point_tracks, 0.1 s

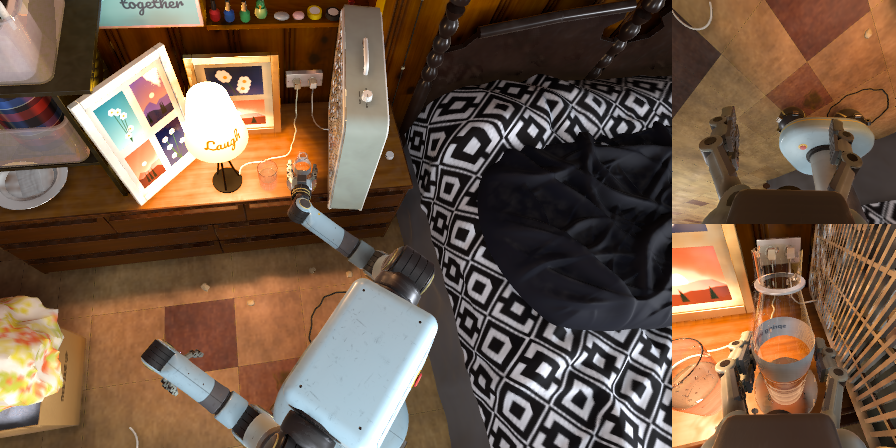R -122 -210 1526, -2 -73 69, 100 5 9, 72. L -468 465 1320, 3 50 86, 55 -73 41, 104. Camera 1942, 10 -42 -90
0: (300.4, 187.2, 1.443)
1: (288.8, 164.4, 1.522)
2: (314.1, 165.8, 1.529)
10: (172.2, 363.1, 1.216)
11: (199.4, 354.3, 1.345)
12: (172.1, 388.9, 1.295)

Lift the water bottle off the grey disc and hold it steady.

0: (300.4, 187.2, 1.443)
1: (288.8, 164.4, 1.522)
2: (314.1, 165.9, 1.529)
10: (172.2, 363.0, 1.217)
11: (199.4, 354.3, 1.346)
12: (172.1, 388.9, 1.295)
